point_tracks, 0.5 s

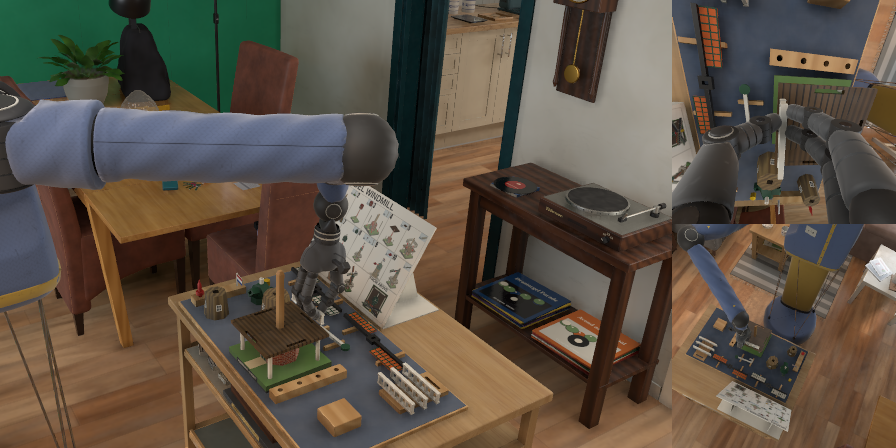R -44 196 1784, -13 90 41, -81 14 -56, 4, tips 0 -14 176, 15 12 178, -15 12 178. Base. Camera 1126, 4 -90 -44
0: (322.2, 261.2, 1.735)
1: (320.3, 305.3, 1.790)
2: (311.9, 307.3, 1.777)
3: (0.000, -0.014, 0.176)
4: (0.015, 0.012, 0.178)
5: (-0.015, 0.012, 0.178)
base: (0.000, 0.000, 0.000)

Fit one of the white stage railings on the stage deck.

0: (320.9, 265.6, 1.739)
1: (318.9, 309.7, 1.793)
2: (311.7, 311.4, 1.782)
3: (0.000, -0.003, 0.172)
4: (0.015, 0.003, 0.175)
5: (-0.015, 0.003, 0.174)
